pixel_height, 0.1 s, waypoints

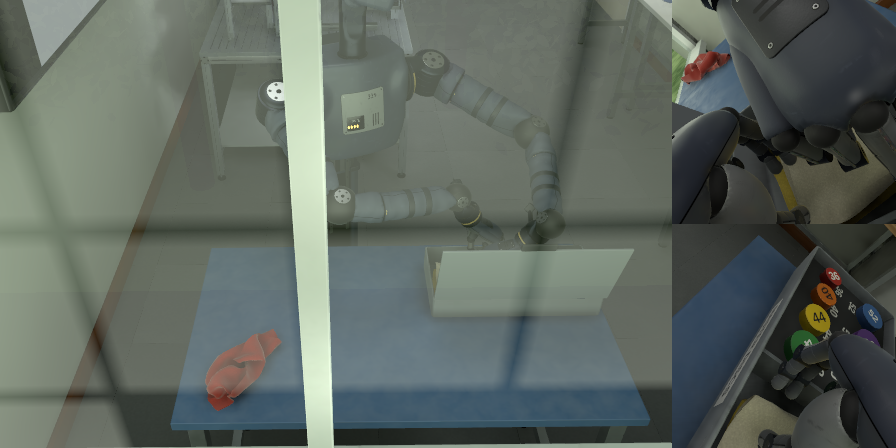R 384 1194 1434, -7 100 0, 100 7 1, 36, tips 15 21 124, 23 72 126, 6 72 125, -10 40 66, -21 39 59. L 385 1193 1339, -10 99 0, 99 10 1, 37, tips 15 -21 124, 24 -72 126, 6 -73 125, -10 -40 66, -22 -40 59. Base. Camera 1272, -1 60 80, 100 2 0

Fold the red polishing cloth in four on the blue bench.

R476241119500500501499t500500500i500500500m500500500r500500500l500500499 L482264119500500501501t500500500i500500500r500500500l500500500 B500500500
